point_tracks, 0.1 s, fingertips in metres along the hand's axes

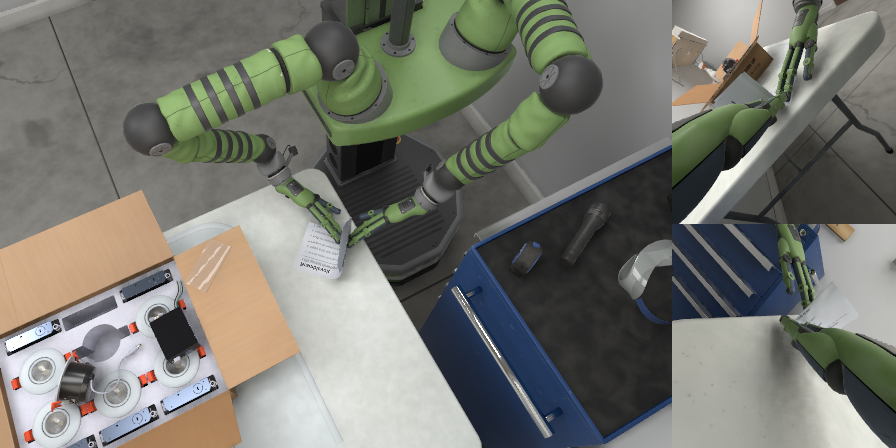R -80 -5 1489, 12 68 73, 73 44 -53, 31, tips 63 122 84, 27 162 112, 4 173 119. L 157 36 1419, -6 64 76, 96 -18 23, 31, tips 63 -122 85, 27 -162 112, 4 -174 119. Camera 2061, 0 -42 -91
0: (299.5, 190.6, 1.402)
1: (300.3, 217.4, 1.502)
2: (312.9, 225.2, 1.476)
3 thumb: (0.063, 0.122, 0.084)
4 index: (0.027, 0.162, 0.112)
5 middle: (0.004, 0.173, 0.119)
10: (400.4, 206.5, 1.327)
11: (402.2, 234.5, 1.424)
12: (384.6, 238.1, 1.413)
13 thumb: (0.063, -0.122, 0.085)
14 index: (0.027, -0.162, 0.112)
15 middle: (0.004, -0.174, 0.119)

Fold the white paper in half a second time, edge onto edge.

0: (299.9, 191.7, 1.405)
1: (301.0, 218.6, 1.503)
2: (310.0, 224.4, 1.486)
4 index: (0.028, 0.153, 0.122)
5 middle: (0.006, 0.167, 0.125)
10: (406.9, 214.6, 1.315)
11: (408.3, 242.2, 1.412)
12: (390.7, 246.0, 1.401)
15 middle: (0.004, -0.173, 0.119)
